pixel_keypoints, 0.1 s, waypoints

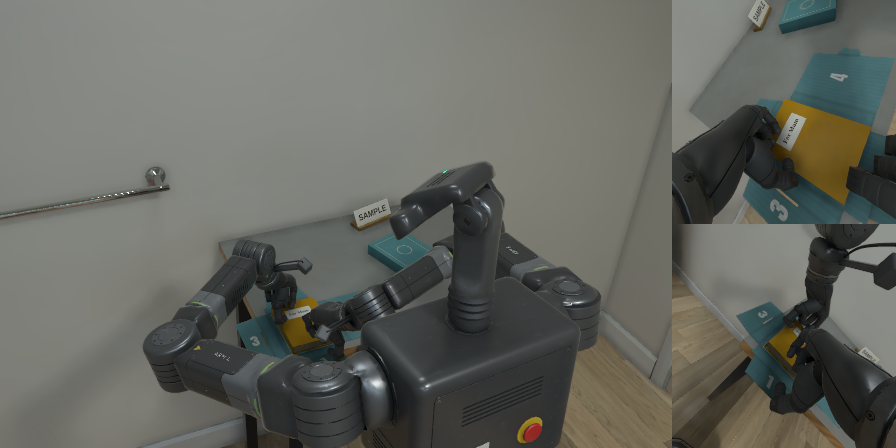R -30 259 1490, -10 78 61, -63 -53 57, 26, tips 16 18 107, 16 76 108, 6 43 74, -10 40 66, -21 39 59. L -109 210 1597, 10 93 36, -24 38 -90, 26, tips 16 -18 107, 16 -75 107, 6 -44 75, -10 -40 66, -21 -39 59. Base. Camera 1073, 3 -84 -55

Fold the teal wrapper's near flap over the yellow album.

R500627498498699496485673500t500500500i500499500m500500500r500500501l500501499 L445572506447652501454636506t500500500i497483504m500500499r501500500l500500500 B500500500
